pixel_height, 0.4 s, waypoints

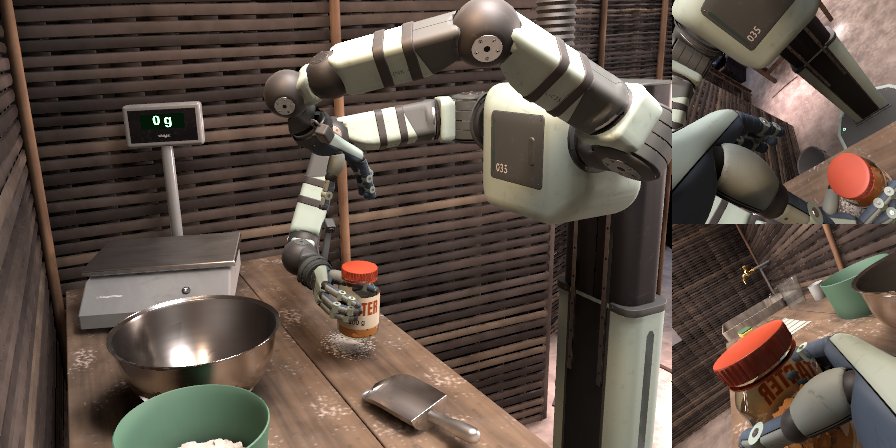R 29 413 1030, 89 21 -41, -42 0 -91, 67, tips 12 -1 105, 18 83 106, 3 74 106, -11 77 102. L 8 237 1026, 0 100 0, -78 0 -63, 81, tips 13 10 103, 18 -89 104, 3 -89 105, -11 -90 102. Camera 525, -1 26 96, 100 5 0

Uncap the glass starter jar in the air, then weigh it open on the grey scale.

R356283137500488499484t501532500i499482502m501482496r501491500 L347207271500543500500
